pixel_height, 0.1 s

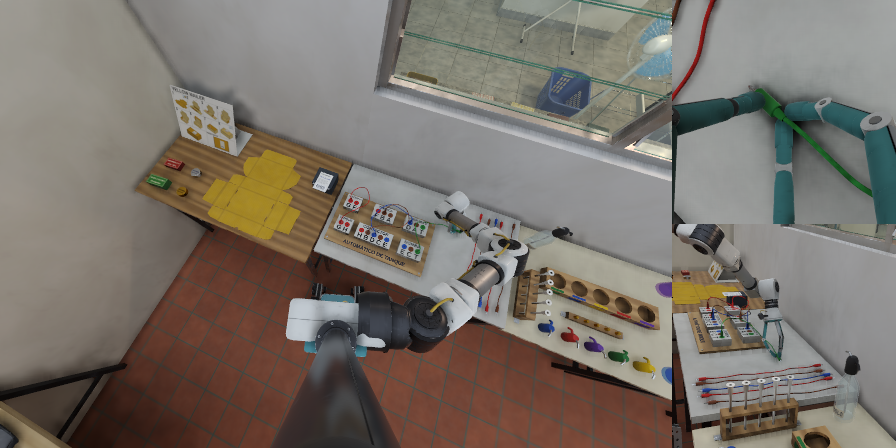R 644 1192 424, 39 91 -13, -87 41 29, 13, tips 0 -25 201, 6 4 200, -6 3 200. Base. Camera 1209, -1 93 36, 100 1 0

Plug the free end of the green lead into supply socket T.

R455229016500500500487t500506499i500499500m502500499
